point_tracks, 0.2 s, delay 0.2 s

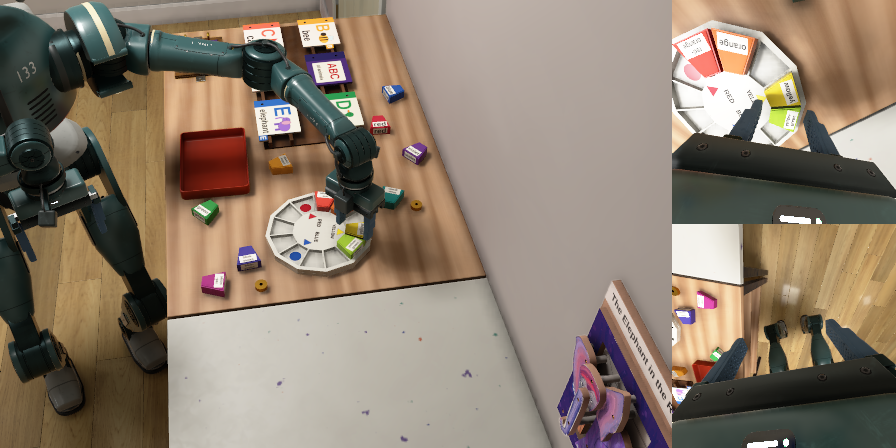R -452 25 1267, 0 68 73, -85 39 -36, 110. L 37 3 1515, 1 67 74, 78 46 -43, 59. Base. Camera 1173, 0 -68 -73
0: (45.3, 186.6, 1.179)
1: (102.7, 222.8, 1.290)
2: (26.9, 253.2, 1.244)
10: (354.0, 181.9, 1.426)
11: (369.1, 233.6, 1.498)
12: (338.2, 215.5, 1.532)
base: (0.000, 0.000, 0.000)

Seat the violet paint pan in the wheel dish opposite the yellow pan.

0: (45.4, 186.5, 1.179)
1: (102.8, 222.7, 1.290)
2: (27.0, 253.1, 1.244)
10: (377.3, 147.5, 1.485)
11: (391.8, 198.0, 1.559)
12: (365.1, 178.3, 1.597)
